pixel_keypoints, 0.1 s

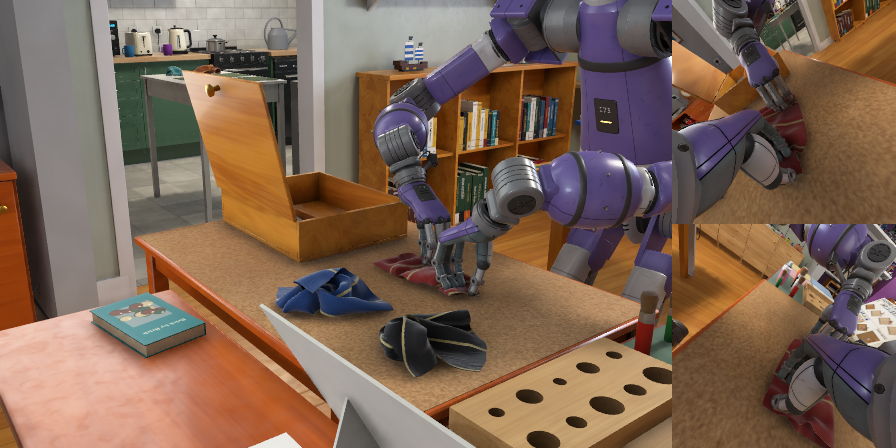R 184 58 1293, 0 96 30, 45 26 -85, 25, tips 15 27 125, 21 67 125, 4 67 125, -13 68 122. L 221 102 1145, 0 95 31, 57 25 -78, 18, tips 15 -30 125, 21 -63 125, 4 -63 124, -13 -64 121. Base. Camera 1239, -1 -95 -30

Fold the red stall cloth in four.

R596457501586540503602552499t501500499i500500500m500501500r500500500 L632490501637596499619583502t500500500i500497501m499496503r500500500
